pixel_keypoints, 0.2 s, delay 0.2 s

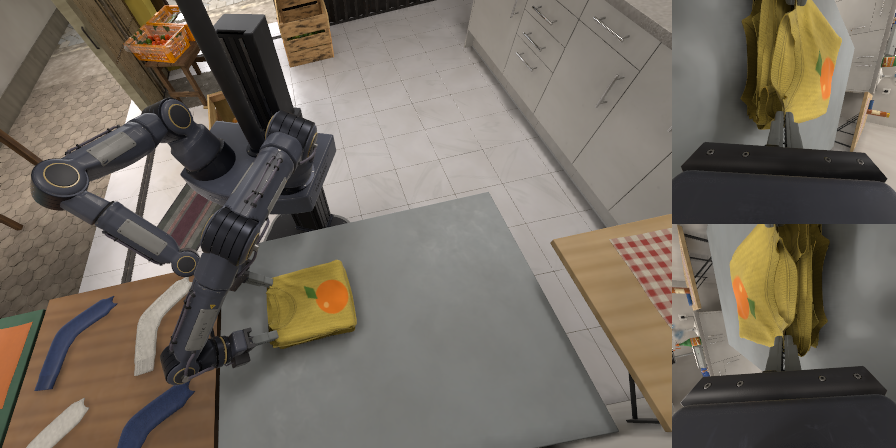R -195 168 911, 85 31 42, -52 55 65, 2. L -167 294 830, 77 -3 64, 53 -55 -65, 2. Base. Camera 911, -14 -51 -85

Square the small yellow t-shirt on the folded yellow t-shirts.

R390573509433586509431589503 L392686510437664510435667504 B500500500
